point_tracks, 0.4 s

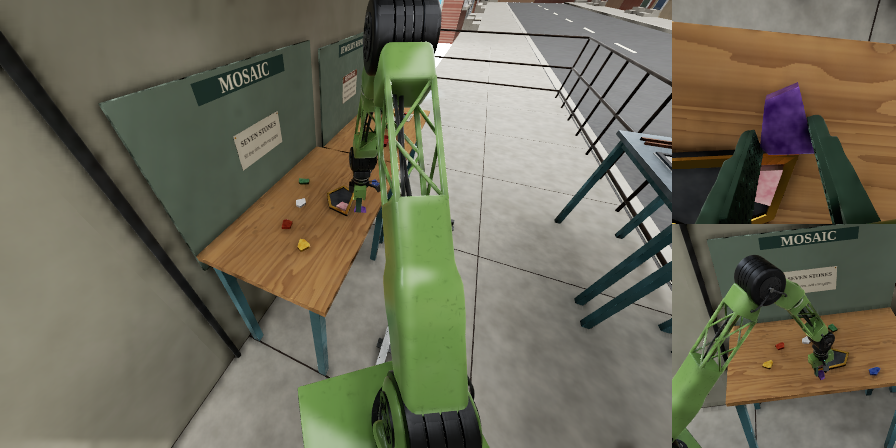R 98 -69 1089, 0 72 70, -8 69 -72, 37. Base. Head -14 44. Camera 1610, 0 -72 -70
0: (359.2, 184.6, 1.005)
1: (357.4, 203.1, 1.109)
2: (357.1, 211.5, 1.068)
base: (0.000, 0.000, 0.000)
head: (-0.243, 0.769)

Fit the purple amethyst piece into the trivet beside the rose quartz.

0: (352.2, 178.7, 1.035)
1: (347.7, 198.2, 1.134)
2: (354.3, 204.3, 1.103)
head: (-0.244, 0.769)
